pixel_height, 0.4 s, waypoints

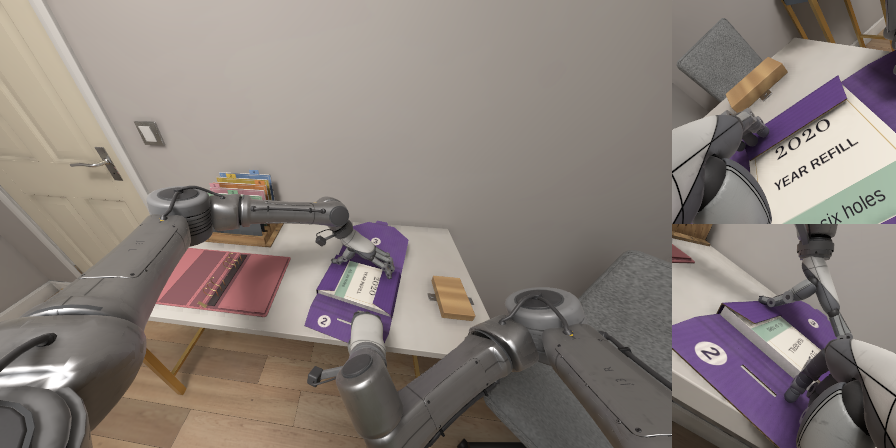R 58 553 284, 5 97 25, 18 -26 95, 47, tips 12 8 133, 16 95 134, 7 47 80, -11 43 71. L 77 543 498, 0 100 0, -96 0 28, 104, tips 6 40 114, 25 -142 112, 6 -142 112, -11 -143 108. Base. Camera 557, 0 58 82, 100 0 0

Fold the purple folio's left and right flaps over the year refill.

R359340000498500500499t499500500i501497500m500500500r500500500 L360272012500500500500t500498501i500500500m500501501r500500500 B500500500
